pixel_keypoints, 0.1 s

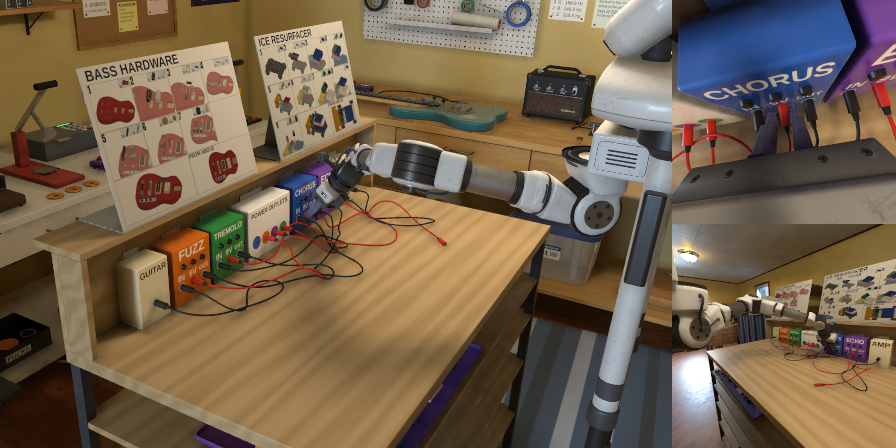R -64 -31 1841, -57 58 59, 49 -33 80, 19. Base. Camera 1600, 3 -92 -39

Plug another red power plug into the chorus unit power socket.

R501440500471485498480477502 B500500500
